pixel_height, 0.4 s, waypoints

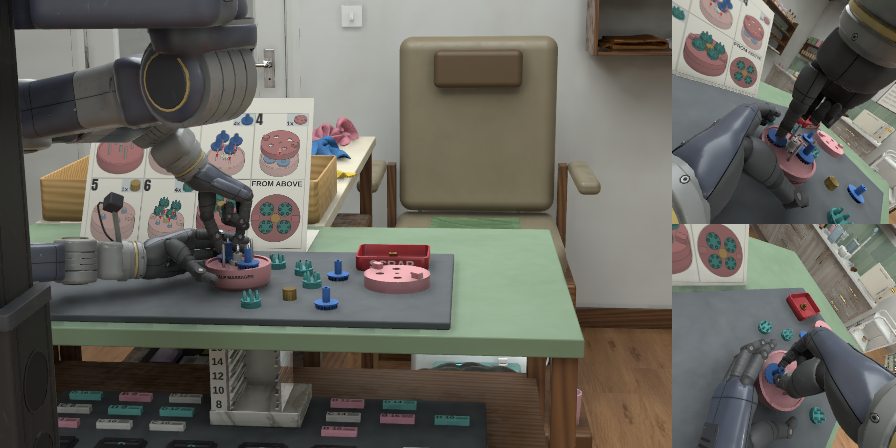R -177 409 1725, 2 100 1, 91 -2 42, 2, tips 15 36 124, 16 59 125, 6 45 63, -10 42 56, -22 42 51. L -173 434 1706, 94 25 -23, -28 18 -94, 96, tips 15 21 118, 21 -115 119, 4 -115 120, -12 -116 116, -28 -111 97. Base. Camera 485, 0 22 98, 100 1 0

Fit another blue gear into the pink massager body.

R227242076500500500510t500492500i499506500m500498503r500499503l501498502 L229260052t500500500i500500500m500500500r500500500l500499499 B500500500
